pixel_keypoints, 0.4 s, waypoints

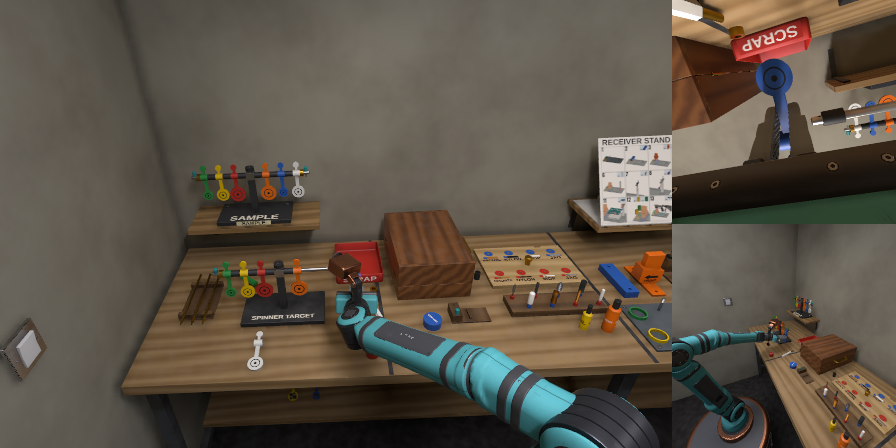R 60 186 1252, 4 -32 95, -100 0 4, 11. Base. Camera 939, -4 -86 -52

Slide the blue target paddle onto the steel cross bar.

R522611541523577533517577532 B500500500
